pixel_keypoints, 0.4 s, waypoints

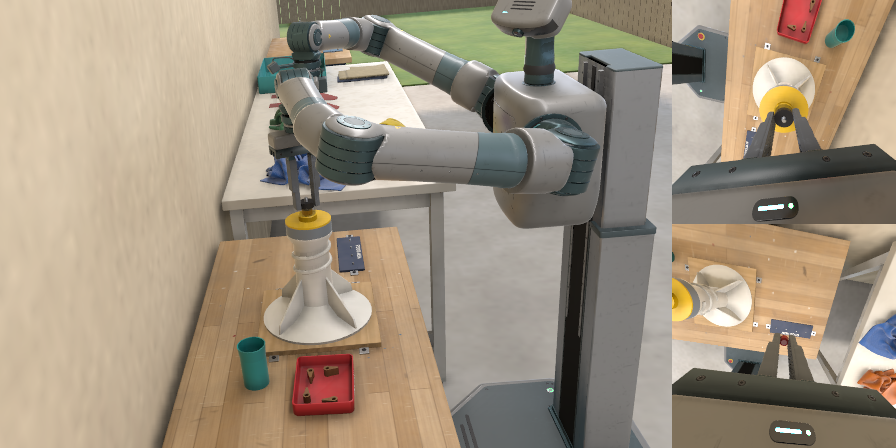R -57 -217 1743, 7 91 40, -5 -40 91, 15. L -66 -50 1507, 8 91 40, -91 23 -34, 33. Base. Camera 869, -8 -91 -41

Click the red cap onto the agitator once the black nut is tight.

R473305500477375504477372496 L464389500456470498483461501 B500500500
